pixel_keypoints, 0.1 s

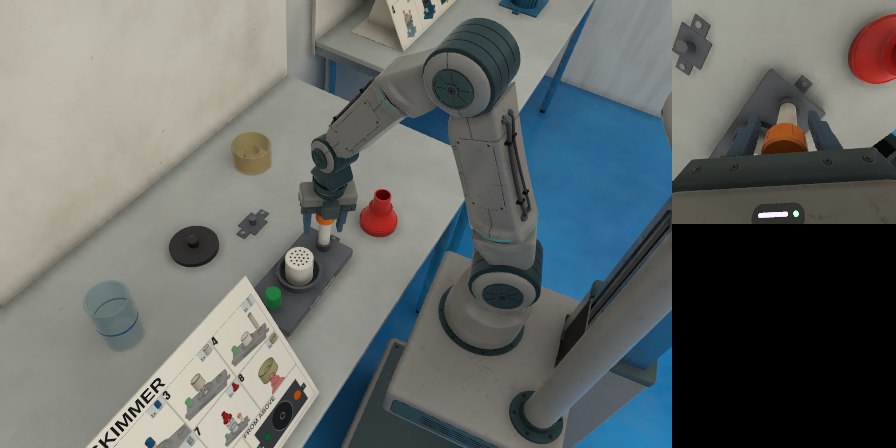R -27 5 1151, -11 62 77, 98 -7 20, 60. Base. Camera 1739, 6 -64 -77

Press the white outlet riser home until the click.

R489436508468505497503493504 B500500500
